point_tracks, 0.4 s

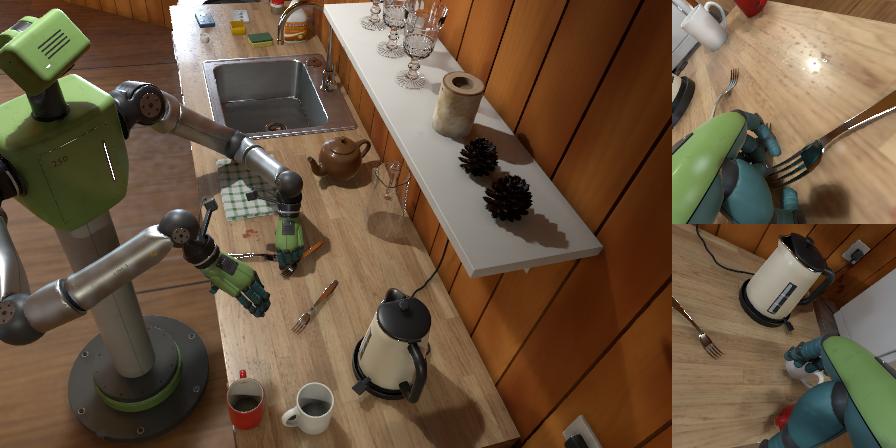R -208 155 1149, -8 68 73, 97 23 -11, 96, tips 15 -12 123, 21 106 124, 4 106 125, -13 107 122, -28 104 102. L -151 101 1511, -9 68 73, -7 -74 67, 22, tips 16 -21 106, 17 -73 107, 7 -44 75, -10 -40 66, -22 -39 60. Camera 1177, 9 -68 -73
0: (235.6, 260.1, 1.062)
1: (213.0, 288.5, 1.156)
2: (264.0, 301.9, 1.143)
3: (0.015, -0.012, 0.123)
4: (0.021, 0.106, 0.124)
5: (0.004, 0.106, 0.125)
6: (-0.013, 0.107, 0.122)
7: (-0.028, 0.104, 0.102)
10: (282.4, 230.5, 1.423)
11: (281.7, 253.1, 1.525)
12: (281.6, 264.7, 1.497)
13: (0.016, -0.021, 0.106)
14: (0.017, -0.073, 0.107)
15: (0.007, -0.044, 0.075)
16: (-0.010, -0.040, 0.066)
17: (-0.022, -0.039, 0.060)

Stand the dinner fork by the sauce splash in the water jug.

0: (235.7, 260.1, 1.062)
1: (213.1, 288.5, 1.156)
2: (264.1, 301.9, 1.143)
10: (282.3, 230.5, 1.423)
11: (281.5, 253.7, 1.523)
12: (281.5, 263.8, 1.499)
13: (0.016, -0.026, 0.106)
14: (0.017, -0.069, 0.107)
16: (-0.010, -0.041, 0.066)
17: (-0.021, -0.039, 0.060)
